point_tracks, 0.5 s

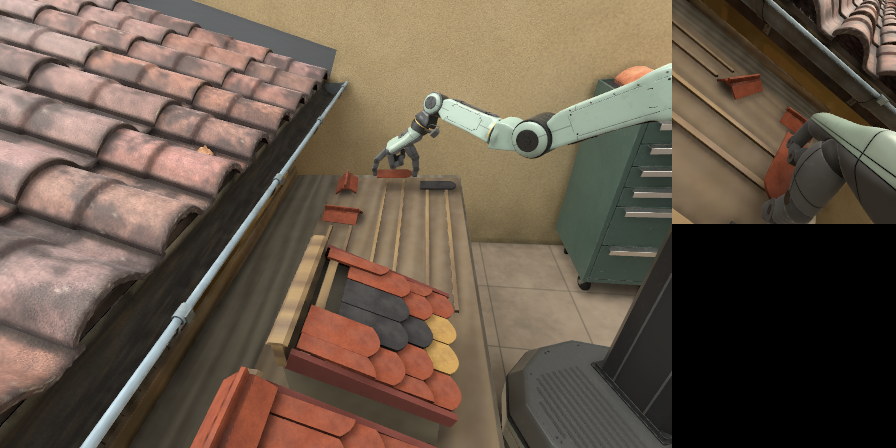R 230 -182 1301, 12 82 55, -98 1 19, 73, tips 18 6 148, 27 50 76, 6 145 146, -13 45 71. Base. Camera 1468, -10 -83 -55
0: (398.1, 140.8, 1.235)
1: (412.1, 172.0, 1.292)
2: (385.9, 173.0, 1.310)
3: (0.018, 0.006, 0.148)
4: (0.027, 0.050, 0.076)
5: (0.006, 0.145, 0.146)
6: (-0.013, 0.045, 0.071)
base: (0.000, 0.000, 0.000)

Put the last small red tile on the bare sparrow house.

0: (398.3, 135.6, 1.200)
1: (410.3, 168.1, 1.258)
2: (387.7, 169.0, 1.273)
3: (0.019, 0.013, 0.148)
4: (0.027, 0.050, 0.077)
5: (0.006, 0.139, 0.147)
